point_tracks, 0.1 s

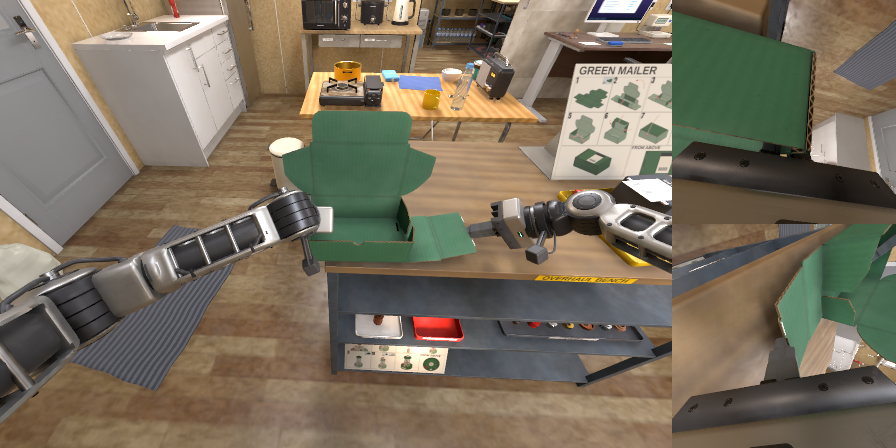R 290 20 589, -68 19 71, -68 -53 -51, 0. L -60 -3 585, 0 4 100, -100 -1 0, 9. Base. Head 0 46. Camera 1302, 0 -70 -72
0: (527.0, 221.7, 0.504)
1: (465.1, 234.1, 0.594)
2: (461.3, 229.6, 0.584)
10: (300.8, 218.6, 0.465)
11: (301.6, 221.5, 0.585)
12: (314.5, 221.6, 0.585)
base: (0.000, 0.000, 0.000)
head: (-0.007, 0.798)

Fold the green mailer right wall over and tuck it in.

0: (526.9, 209.3, 0.480)
1: (465.5, 226.4, 0.576)
2: (460.7, 222.1, 0.567)
10: (301.2, 223.4, 0.473)
11: (304.0, 225.2, 0.593)
12: (312.8, 225.3, 0.593)
